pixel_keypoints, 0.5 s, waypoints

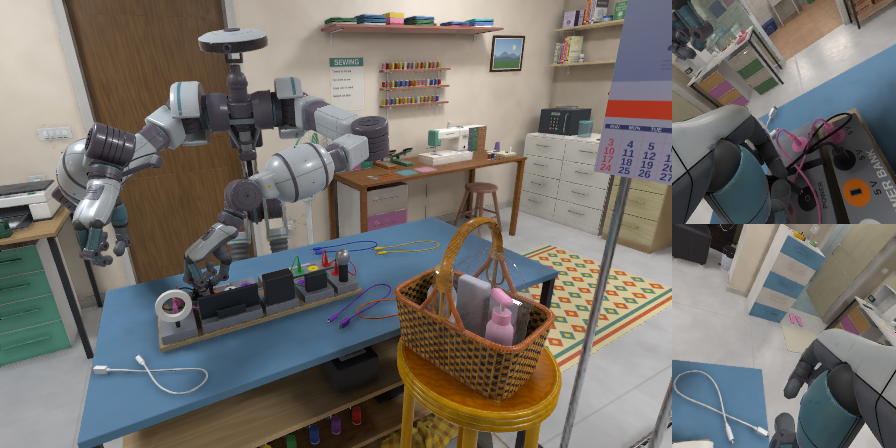R -471 76 793, 4 93 35, -7 36 -93, 9, tips 24 37 133, 26 79 135, 9 54 92. L -320 163 965, 8 95 30, 76 -25 60, 0, tips 24 -48 133, 28 -69 135, 9 -56 79. Base. Camera 576, -4 -94 -35

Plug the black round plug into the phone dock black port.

R263471500t500500500i500499500m500500500 L369533512380597505373600505t500494497i500506497m500500500 B500500500
